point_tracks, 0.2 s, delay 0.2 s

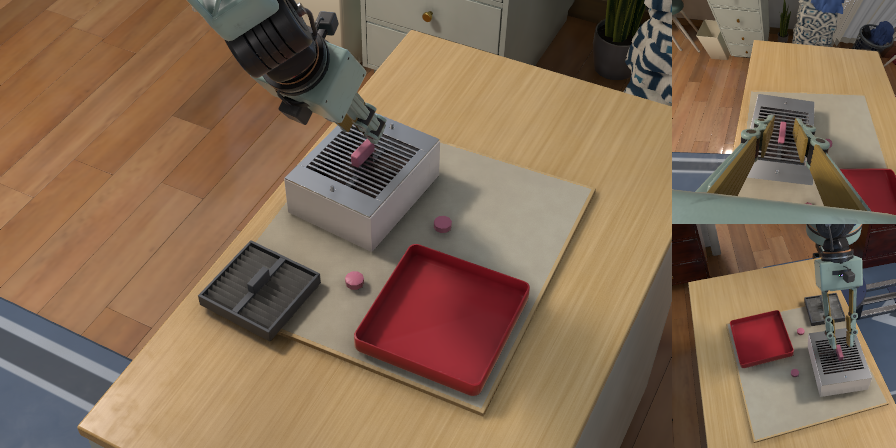R 34 -151 1564, 35 24 91, 82 39 -42, 39. Camera 2001, -5 -69 -73
0: (329.4, 93.9, 1.455)
1: (341.6, 115.1, 1.577)
2: (374.6, 128.8, 1.552)

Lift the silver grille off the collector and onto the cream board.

0: (330.1, 107.2, 1.471)
1: (344.0, 127.9, 1.591)
2: (372.8, 140.1, 1.569)
